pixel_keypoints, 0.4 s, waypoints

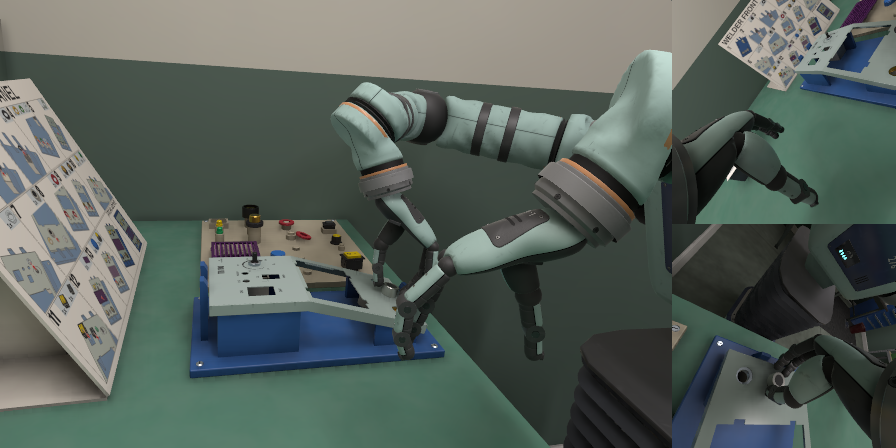R 72 75 620, -34 92 21, 92 37 -15, 22, tips 13 22 104, 21 56 106, 5 56 105. L 102 91 376, -7 95 30, 100 7 1, 81, tips 13 10 103, 17 -88 105, 3 -88 105. Base. Camera 294, 7 -95 -29

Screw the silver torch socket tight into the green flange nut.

R591456499543580499568596501t500504500i499494499m501496500 L658448500t500501500i500500500m500500500
